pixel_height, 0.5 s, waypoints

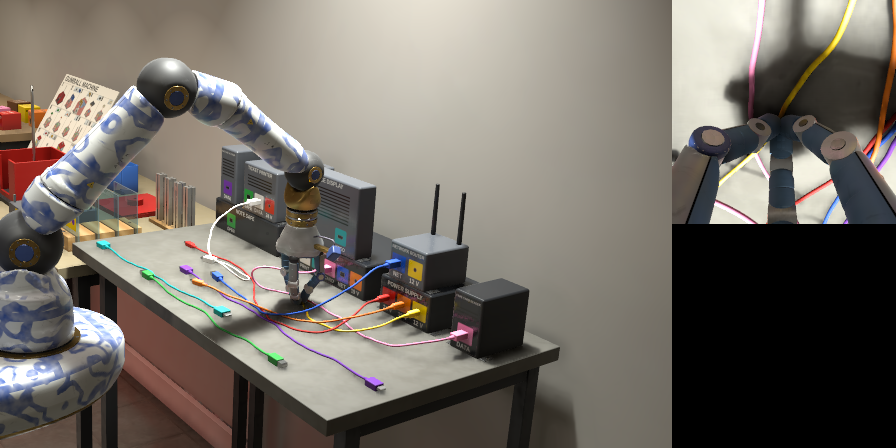R -36 635 1667, -1 100 5, -96 1 -28, 0, tips 0 -11 147, 5 1 148, -5 0 148. Base. Camera 653, 2 28 96, 100 -6 0

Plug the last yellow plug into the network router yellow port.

R296295017501499500528t500521487i471486477m529486477 B500500500
